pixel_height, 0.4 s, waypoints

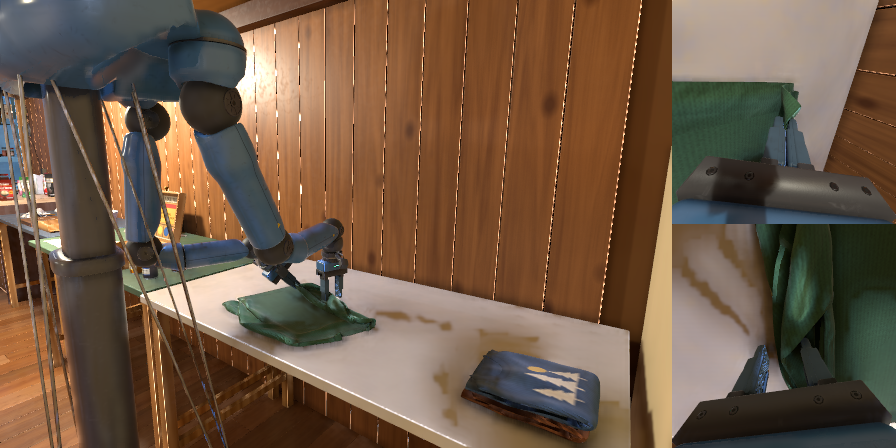R -13 453 1193, 0 100 0, -81 0 -59, 45. L -150 452 1304, 57 70 42, 57 -71 41, 6. Base. Camera 482, 0 17 98, 100 0 0

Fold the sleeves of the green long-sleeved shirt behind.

R331295026500500500493 L294282030500500500498 B500500500
